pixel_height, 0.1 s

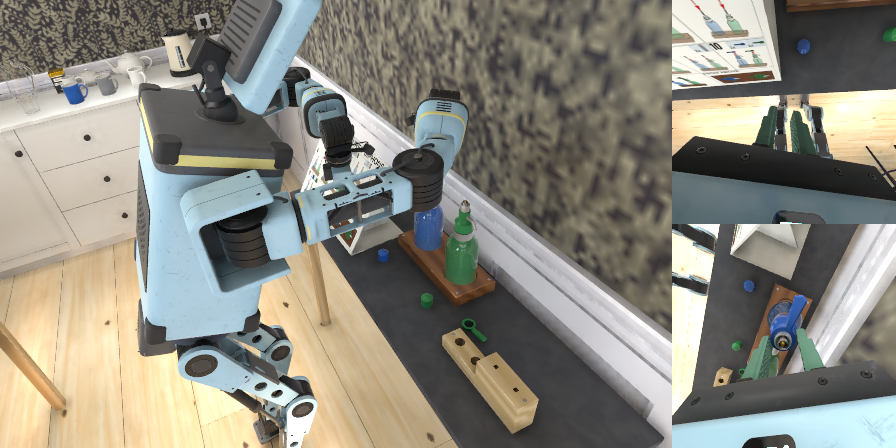R 181 676 1063, -12 99 8, 51 -1 86, 35. L -56 722 1053, 0 100 1, 12 1 -99, 20. Base. Camera 941, -7 61 79, 99 11 0

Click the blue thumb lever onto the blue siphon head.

R429174266500500500513 L343199219 B500500500
